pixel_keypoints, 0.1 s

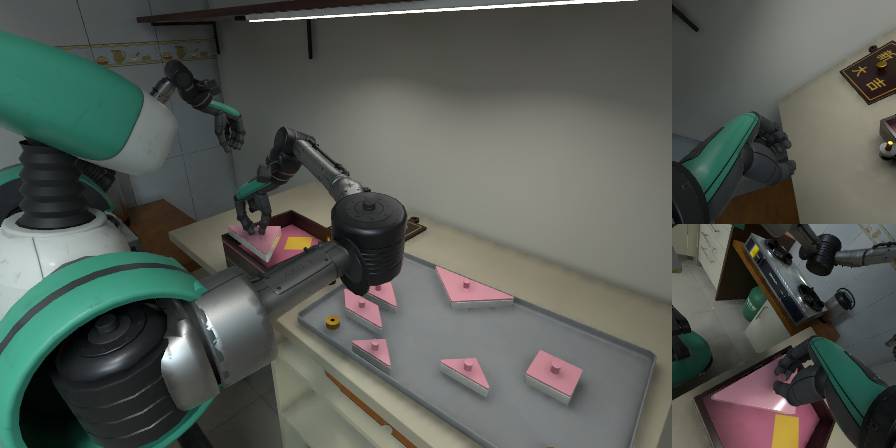R -176 10 863, 4 88 48, -95 -12 29, 6, tips 15 35 124, 23 56 125, 6 56 126, -10 42 58, -22 41 53. L -284 -213 1060, 4 89 46, -61 39 -70, 18, tips 15 -30 124, 21 -63 125, 4 -63 125, -12 -64 121, -28 -65 109. Base. Camera 529, -3 -89 -46

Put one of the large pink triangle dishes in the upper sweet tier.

R413438503426512507417510505t500507498i499497499m500496498r500500500l500500500 L388315500t500501500i500500500r500501500l500500500
